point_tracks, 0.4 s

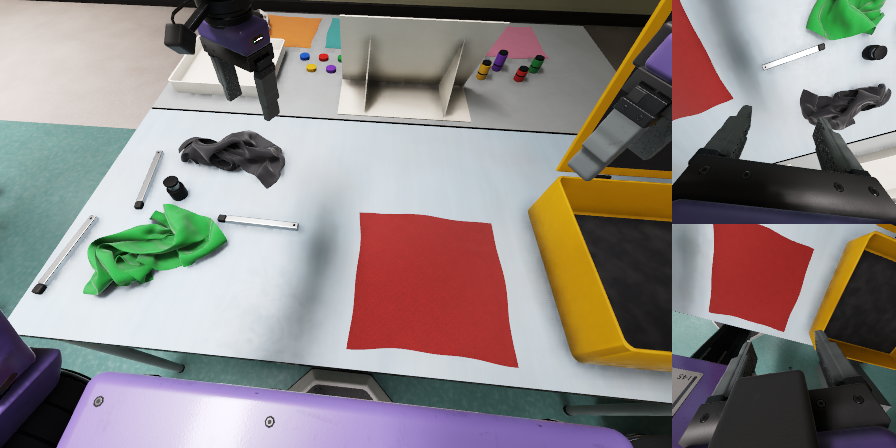R 306 -77 324, 0 54 84, 93 -31 20, 75. L -139 -204 489, 0 54 84, -81 -50 32, 77. Base. Head 6 57. Camera 614, 0 -54 -84
0: (743.1, 34.5, 0.223)
1: (582.4, 164.4, 0.315)
2: (647.4, 141.6, 0.334)
10: (228.3, 17.1, 0.389)
11: (229.8, 88.7, 0.505)
12: (272.1, 110.1, 0.474)
base: (0.000, 0.000, 0.000)
head: (0.098, 1.001)

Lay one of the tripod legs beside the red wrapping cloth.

0: (729.2, 70.3, 0.255)
1: (597.7, 184.5, 0.342)
2: (635.5, 152.0, 0.371)
10: (231.0, 70.6, 0.436)
11: (238.6, 121.9, 0.557)
12: (263.3, 149.6, 0.518)
head: (0.095, 0.998)
